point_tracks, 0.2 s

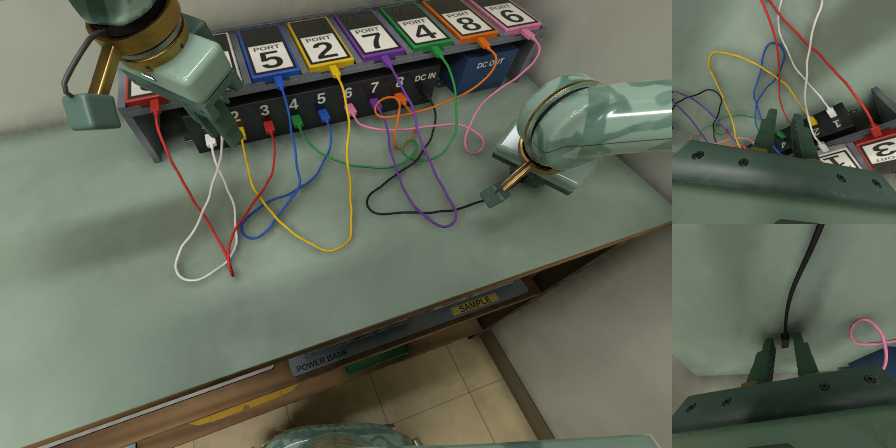R 311 -80 508, 36 10 93, -75 -55 36, 25. L -136 -112 376, 14 34 93, -85 -44 29, 21. Base. Head -3 57. Camera 1223, 0 -54 -84
0: (545.6, 150.1, 0.397)
1: (540.2, 180.8, 0.500)
2: (513.1, 167.0, 0.516)
10: (154.3, 42.1, 0.264)
11: (209.2, 123.6, 0.382)
12: (234.6, 135.7, 0.370)
base: (0.000, 0.000, 0.000)
head: (-0.049, 0.999)

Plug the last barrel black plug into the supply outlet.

0: (544.3, 151.9, 0.403)
1: (539.1, 181.9, 0.506)
2: (512.4, 168.1, 0.522)
10: (154.1, 42.0, 0.264)
11: (209.0, 123.6, 0.382)
12: (234.4, 135.6, 0.370)
head: (-0.048, 0.998)
